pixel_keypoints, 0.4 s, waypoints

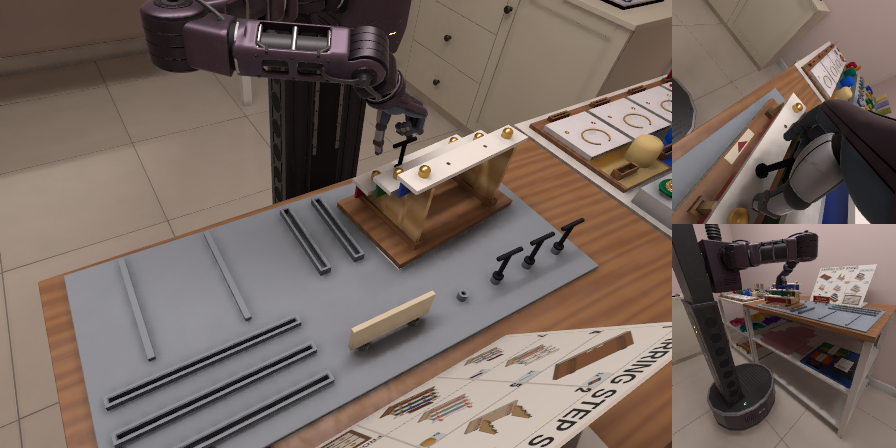R 103 -145 787, -2 74 67, 78 -41 48, 42, tips 13 2 104, 12 77 106, 5 36 64, -9 34 56, -18 33 50. Base. Camera 1399, 8 -69 -72

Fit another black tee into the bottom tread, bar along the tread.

R593230407569350415595335413t500499500i500501500m501500499r500500500l499500500 B500500500
